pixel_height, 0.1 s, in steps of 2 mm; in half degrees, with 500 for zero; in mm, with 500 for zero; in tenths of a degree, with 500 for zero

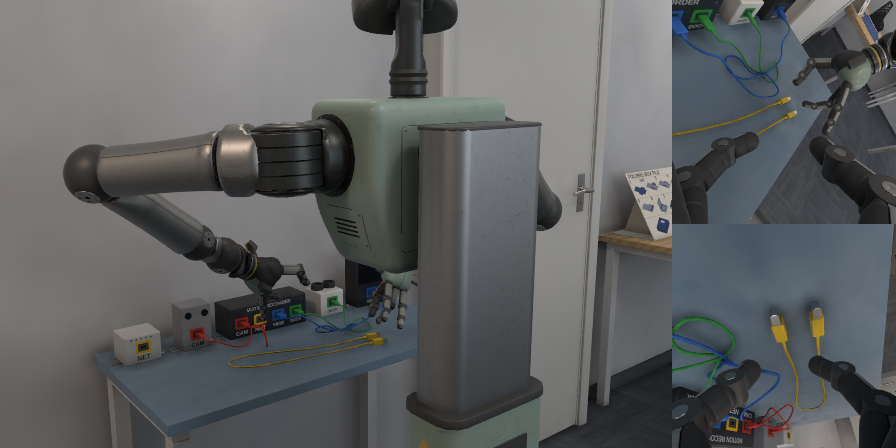R 98 577 1682, -46 87 -17, 27 -4 -96, 39, tips 0 -28 145, 23 102 129, 0 28 147, -23 103 129. L -103 462 1542, 60 50 62, 75 -62 -22, 41, tips 0 30 145, 23 -100 132, 0 -28 147, -23 -101 130. Base. Camera 1423, 0 20 98, 100 1 0

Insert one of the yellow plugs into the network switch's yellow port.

R378321412504488502500t500499500i500500500m500500500r500499500 L296287481510510509501t500500500i500496496m500499500r500499499
